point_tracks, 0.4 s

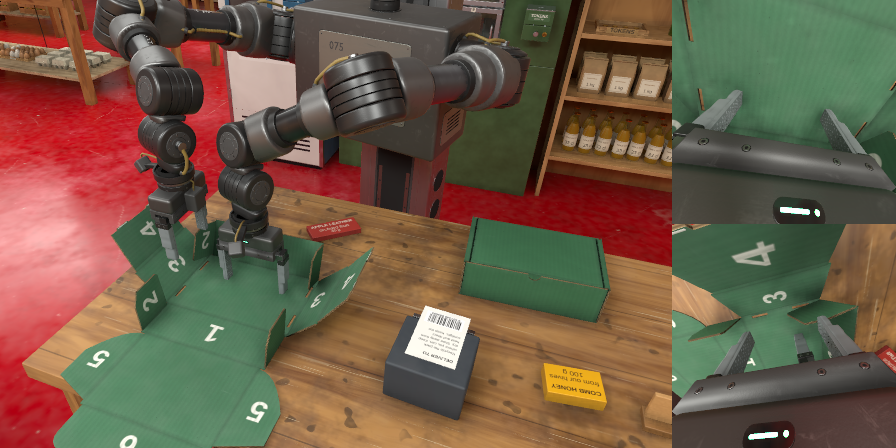R -282 26 973, 0 81 58, 34 -55 76, 89. L -158 108 1001, -1 83 55, -94 -20 28, 110. Base. Camera 665, 1 -83 -56
0: (175.6, 182.4, 0.903)
1: (169.9, 253.6, 0.931)
2: (202.3, 220.9, 1.015)
10: (249.1, 227.3, 0.935)
11: (225.0, 270.8, 1.019)
12: (284.3, 286.0, 0.983)
base: (0.000, 0.000, 0.000)

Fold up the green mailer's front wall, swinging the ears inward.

0: (168.3, 189.4, 0.894)
1: (161.2, 261.8, 0.918)
2: (195.4, 229.2, 1.004)
10: (250.1, 235.0, 0.942)
11: (226.2, 277.2, 1.028)
12: (285.3, 292.5, 0.991)
